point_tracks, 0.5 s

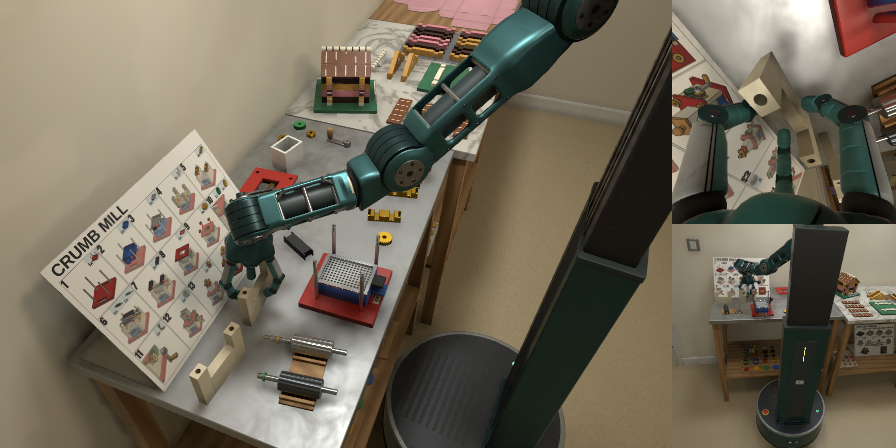R -168 123 1009, -6 76 65, 20 64 -74, 47, tips 0 -31 153, 28 16 153, -27 16 153. Base. Camera 1700, 0 -72 -69
0: (248.2, 240.1, 0.931)
1: (250.2, 272.5, 1.033)
2: (252.7, 296.9, 0.984)
3: (0.000, -0.031, 0.153)
4: (0.028, 0.016, 0.153)
5: (-0.027, 0.016, 0.153)
base: (0.000, 0.000, 0.000)

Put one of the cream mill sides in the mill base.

0: (248.2, 240.1, 0.931)
1: (250.5, 276.2, 1.026)
2: (252.3, 293.0, 0.992)
3: (0.000, -0.020, 0.153)
4: (0.019, 0.011, 0.153)
5: (-0.018, 0.010, 0.153)
